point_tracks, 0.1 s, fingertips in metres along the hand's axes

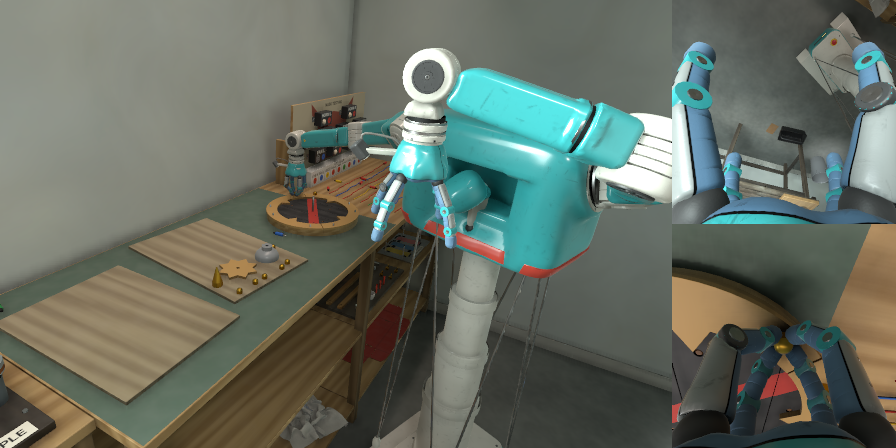R -162 -125 1775, -7 91 41, 89 -13 44, 9, tips 0 -12 122, 11 0 122, 0 11 122, -11 0 122. L 114 -2 674, -6 91 40, -65 -34 68, 126, tips 0 73 123, 73 0 123, 0 -73 123, -73 0 123. Base. Camera 1504, 7 -91 -40
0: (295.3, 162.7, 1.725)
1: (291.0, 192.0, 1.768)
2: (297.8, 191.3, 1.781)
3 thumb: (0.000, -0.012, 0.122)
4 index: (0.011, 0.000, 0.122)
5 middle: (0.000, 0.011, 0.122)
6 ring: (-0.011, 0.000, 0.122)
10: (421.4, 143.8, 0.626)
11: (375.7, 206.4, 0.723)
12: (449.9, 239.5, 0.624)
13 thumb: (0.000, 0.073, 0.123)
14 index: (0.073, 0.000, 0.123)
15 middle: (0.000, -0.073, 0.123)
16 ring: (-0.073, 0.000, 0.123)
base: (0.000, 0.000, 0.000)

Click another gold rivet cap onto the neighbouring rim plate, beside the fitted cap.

0: (295.4, 162.9, 1.726)
1: (290.6, 192.3, 1.768)
2: (298.3, 191.5, 1.782)
3 thumb: (0.000, -0.014, 0.122)
4 index: (0.014, 0.000, 0.123)
5 middle: (0.000, 0.014, 0.123)
6 ring: (-0.014, 0.000, 0.122)
10: (421.4, 143.7, 0.626)
11: (375.7, 206.3, 0.723)
12: (449.8, 239.4, 0.625)
